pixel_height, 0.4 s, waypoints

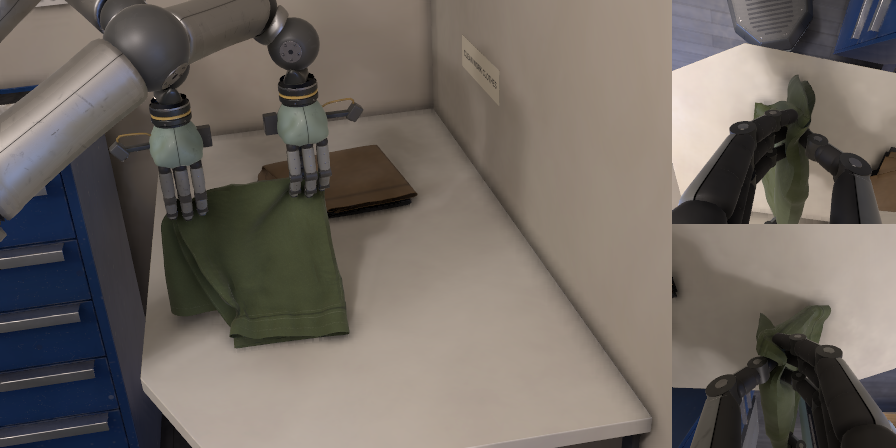R -92 598 1246, 0 100 1, 25 1 -97, 3, tips 0 -15 143, 23 -3 143, 0 6 147, -23 -3 145. L -279 600 1196, -1 100 -3, -24 2 97, 6, tips 0 23 143, 23 5 144, 0 -1 147, -23 4 144. Base. Camera 815, -4 47 88, 100 8 0

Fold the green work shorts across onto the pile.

R305168249500500500497t500519491i500495498m500487494r500491495 L183192245500500500494t500482493i500506496m500513494r500507496 B500500500
